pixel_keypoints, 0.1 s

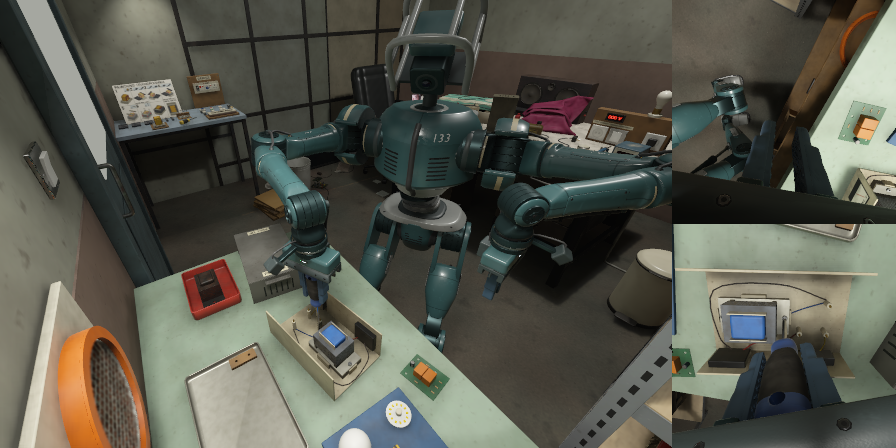R -45 148 663, 4 83 55, -85 -27 46, 31. L 329 139 653, 3 83 56, -72 41 -56, 18. Base. Camera 662, -3 -83 -56

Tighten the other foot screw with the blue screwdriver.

R474536499482604511475599489 L670530500 B500500500
